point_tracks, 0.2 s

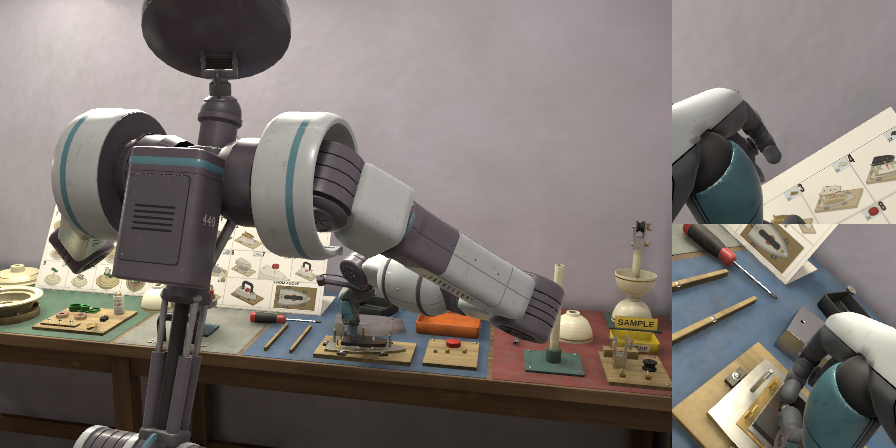R 36 290 1807, 0 98 19, -5 -19 98, 0, tips 21 46 134, 28 70 136, 9 56 79. L -216 -76 2068, 8 84 53, -24 53 -81, 39, tips 22 -17 145, 22 -99 147, 9 -54 92. Base. Camera 677, 0 -98 -20
0: (349.1, 291.2, 1.785)
1: (349.2, 337.8, 1.798)
2: (348.7, 335.1, 1.817)
3: (0.021, 0.046, 0.134)
4: (0.028, 0.070, 0.136)
5: (0.009, 0.056, 0.079)
10: (255.2, 160.6, 2.004)
11: (257.9, 202.3, 2.044)
12: (264.3, 192.2, 2.092)
13: (0.022, -0.017, 0.145)
14: (0.022, -0.099, 0.147)
15: (0.009, -0.054, 0.092)
base: (0.000, 0.000, 0.000)

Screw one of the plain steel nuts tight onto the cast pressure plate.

0: (349.9, 293.3, 1.784)
1: (349.8, 339.9, 1.797)
2: (349.6, 337.1, 1.817)
3: (0.030, 0.076, 0.113)
4: (0.033, 0.042, 0.114)
10: (255.5, 160.7, 2.005)
11: (258.1, 202.4, 2.044)
12: (264.6, 192.2, 2.092)
13: (0.022, -0.018, 0.146)
14: (0.022, -0.098, 0.147)
